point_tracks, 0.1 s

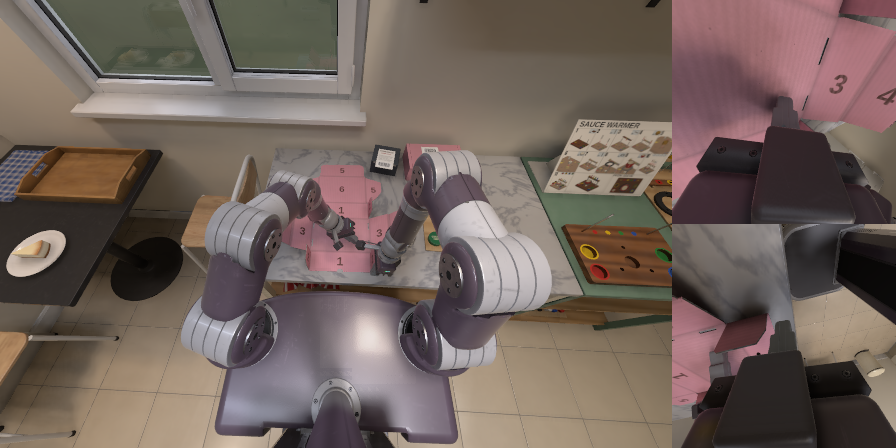R 134 164 820, -17 58 79, -4 80 -60, 0. L 73 61 937, 57 44 69, 82 -27 -51, 0. Base. Camera 857, 0 -50 -86
0: (386.2, 254.1, 0.725)
1: (374.0, 268.3, 0.826)
2: (374.3, 273.7, 0.814)
10: (336.2, 225.4, 0.854)
11: (355.8, 238.1, 0.932)
12: (351.4, 239.3, 0.943)
base: (0.000, 0.000, 0.000)

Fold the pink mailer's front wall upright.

0: (386.1, 253.8, 0.726)
1: (373.9, 268.0, 0.827)
2: (374.2, 273.5, 0.815)
10: (336.4, 225.9, 0.857)
11: (355.8, 238.5, 0.935)
12: (351.4, 239.7, 0.945)
